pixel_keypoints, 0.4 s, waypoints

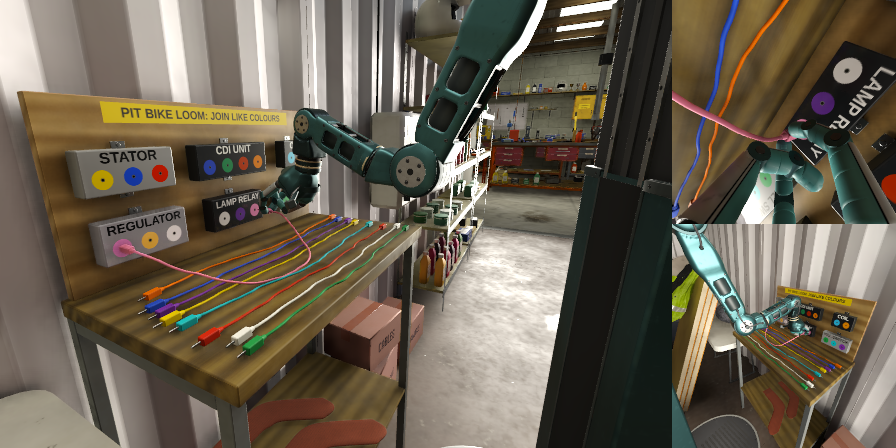R -161 -33 834, -66 53 54, -57 -81 10, 21, tips 0 30 106, 13 8 152, -10 6 150. Base. Camera 267, -2 -96 -27

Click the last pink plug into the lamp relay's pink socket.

R462436508435486506430473504t500500500i484491491m514492491 B500500500
